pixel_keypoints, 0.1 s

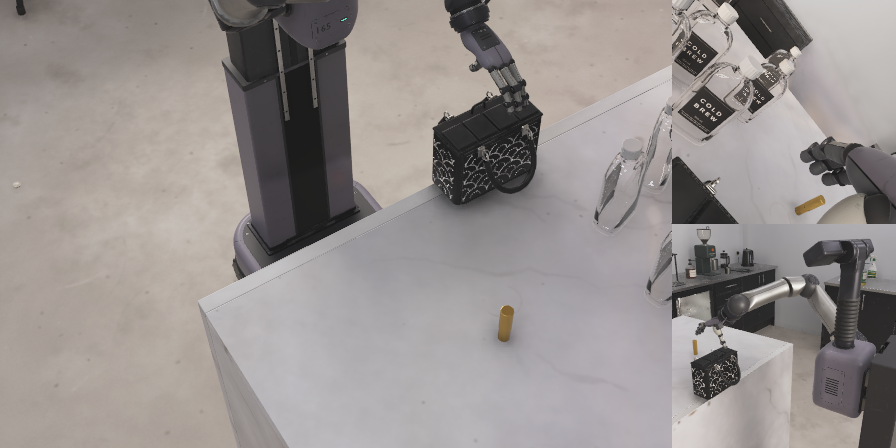R 264 -218 1665, 12 73 68, 48 55 -68, 81, tips 13 -29 92, 18 107 92, 3 108 93, -11 108 90. Camera 2324, -5 -63 -77

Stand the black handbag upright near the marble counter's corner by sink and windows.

R656213504t500507505i500491507m500491507r500491507
